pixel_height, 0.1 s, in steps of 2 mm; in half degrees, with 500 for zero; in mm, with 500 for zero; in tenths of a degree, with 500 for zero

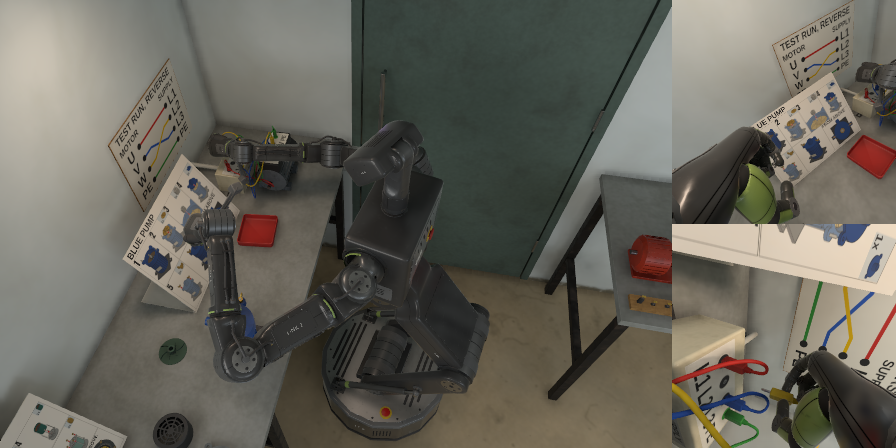R -435 1247 1316, 0 50 87, -100 4 -2, 1, tips 18 36 106, 19 59 107, 7 46 63, -11 43 55, -22 42 50. L -352 1053 770, 11 96 24, 91 0 -42, 11, tips 18 -29 106, 18 -65 108, 6 -44 74, -10 -40 66, -21 -39 59. Base. Camera 2220, -2 80 61, 100 3 0

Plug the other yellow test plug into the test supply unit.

R227147479502502506499t501508496i501492495m500500500r500500500l500500500 L213235584500500500501t500500500i500500500m500500500r500500500l501500500 B500500500
